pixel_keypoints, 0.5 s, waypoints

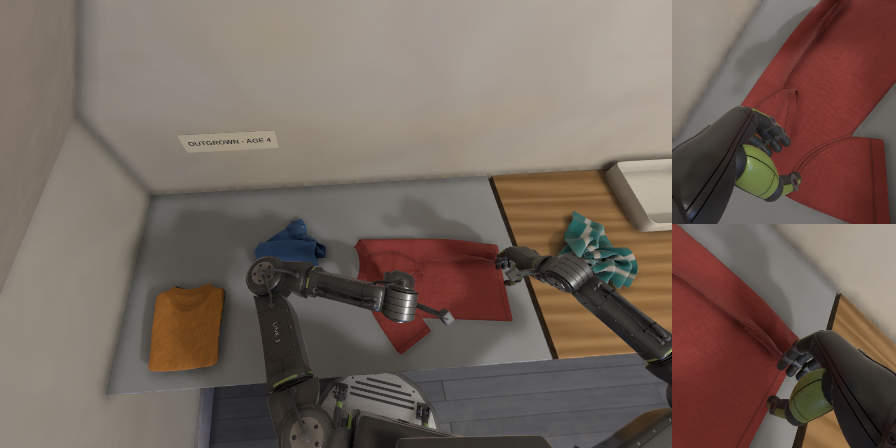R 472 140 900, 0 60 80, -6 -80 60, 35, tips 15 22 124, 21 72 125, 4 72 125, -13 72 122, -28 74 109. L 165 204 859, -7 60 80, -34 73 -59, 35, tips 15 -22 124, 21 -72 125, 4 -72 125, -13 -72 122, -27 -74 109. Base. Camera 920, 0 -46 -89

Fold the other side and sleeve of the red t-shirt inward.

R690544482674593482664562488t500500500i500500500m500500500r500500500l499500500 L572582486559628485564598490t500500500i500500500m501500500l500500500
